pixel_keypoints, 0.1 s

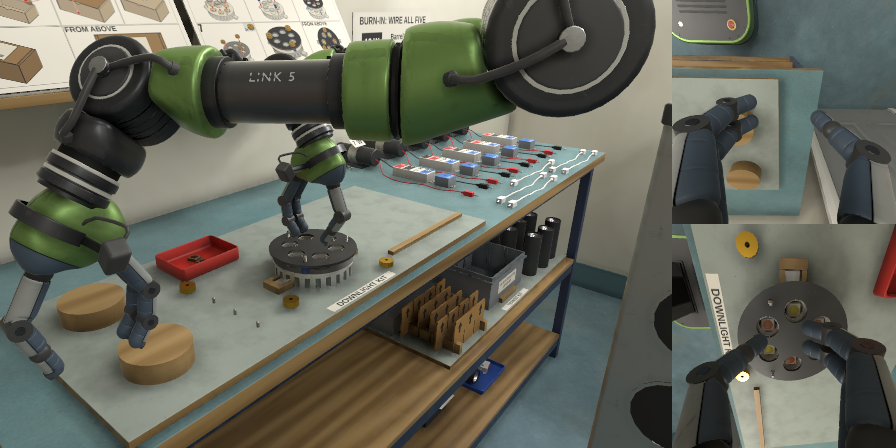R -38 11 845, -9 91 40, -83 -29 48, 35, tips 0 -26 145, 12 26 146, -12 26 146. L -228 113 493, 0 93 38, -71 27 -66, 55, tips 0 37 146, 12 -36 147, -12 -34 147. Base. Camera 425, 0 -93 -38

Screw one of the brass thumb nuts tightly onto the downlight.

R485406483492518500454509465t500498500i500500500m500500500 L235501500222699507292656493t500497499i500502499m500502499 B500500500
